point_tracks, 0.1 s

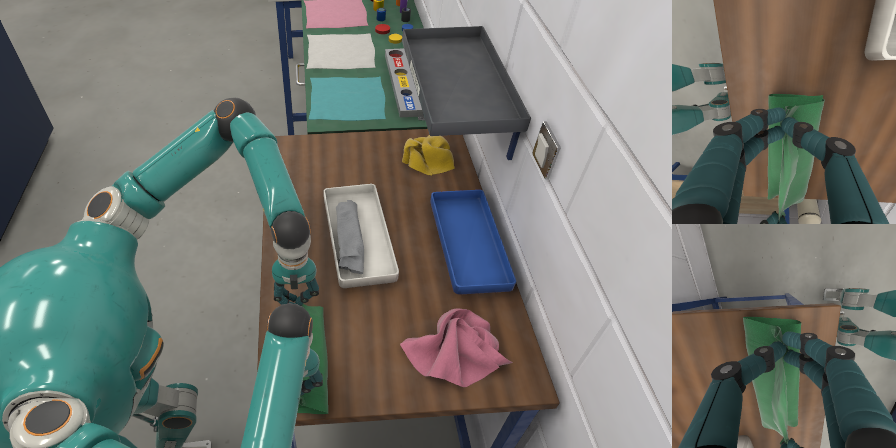R -76 324 1033, -1 68 73, -100 5 -5, 0, tips 0 -6 144, 12 7 145, -12 6 146. L -87 170 1172, -1 67 74, 100 -3 4, 0, tips 0 6 144, 12 -7 145, -12 -6 145. Base. Camera 1045, -1 -68 -74
0: (292.7, 358.9, 0.945)
1: (301.1, 388.8, 1.034)
2: (290.8, 389.4, 1.033)
3: (0.000, -0.006, 0.144)
4: (0.012, 0.007, 0.145)
5: (-0.012, 0.006, 0.146)
10: (292.9, 266.4, 1.084)
11: (300.2, 299.5, 1.173)
12: (291.1, 299.9, 1.172)
13: (0.000, 0.006, 0.144)
14: (0.012, -0.007, 0.145)
15: (-0.012, -0.006, 0.145)
base: (0.000, 0.000, 0.000)

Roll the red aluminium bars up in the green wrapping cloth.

0: (286.9, 361.6, 0.948)
1: (295.6, 391.1, 1.037)
2: (285.4, 391.8, 1.036)
3: (0.000, -0.004, 0.143)
4: (0.012, 0.005, 0.145)
5: (-0.012, 0.003, 0.145)
10: (287.9, 268.9, 1.088)
11: (295.4, 301.7, 1.177)
12: (286.3, 302.1, 1.176)
13: (0.000, 0.003, 0.143)
14: (0.012, -0.004, 0.144)
15: (-0.012, -0.004, 0.144)
